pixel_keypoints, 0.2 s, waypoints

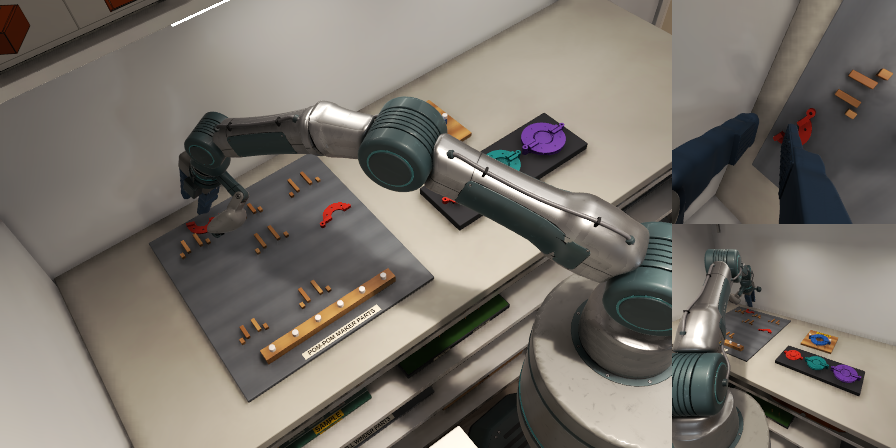R -279 -39 1355, -25 44 86, 70 70 -16, 30. Base. Camera 1074, -11 -61 -78

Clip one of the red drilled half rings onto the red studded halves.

R368435507356462507372488507 B500500500
